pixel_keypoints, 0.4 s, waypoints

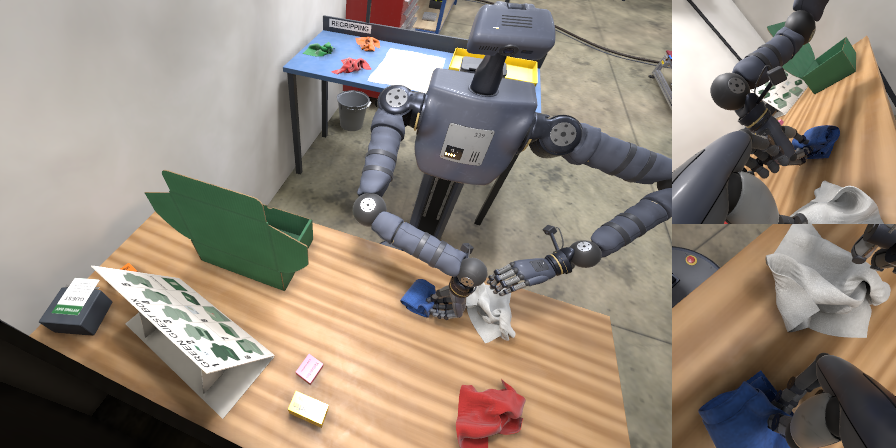R 296 240 1018, -64 36 68, 72 58 38, 1, tips 17 36 125, 22 52 126, 7 51 126, -12 47 122, -27 49 110. L 481 175 973, -44 64 63, 88 17 44, 56, tips 15 -12 124, 21 -83 125, 4 -83 125, -13 -83 122, -28 -84 109. Base. Camera 962, 2 -65 -76

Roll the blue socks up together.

R629600494587606489604624506t498470499i500533499m497533499r499533501l499534501 L695553500672589502652586498i500499500m500500500l500500500 B500500500
